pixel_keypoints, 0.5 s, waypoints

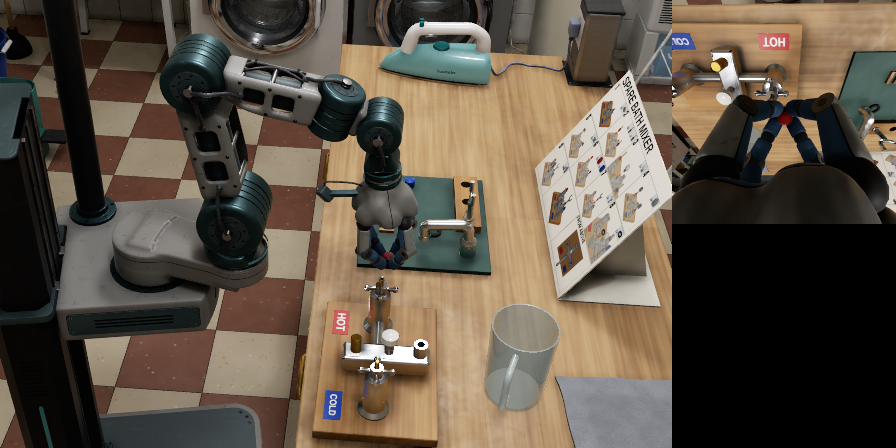R 87 54 1602, 7 78 62, 75 -45 48, 14, tips 0 -15 158, 17 0 157, 0 18 158, -16 0 157. Base. Camera 1221, 3 -77 -63

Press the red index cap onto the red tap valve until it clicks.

R550482493541569496550561493t500515492i480500488m499476487r523500487 B500500500
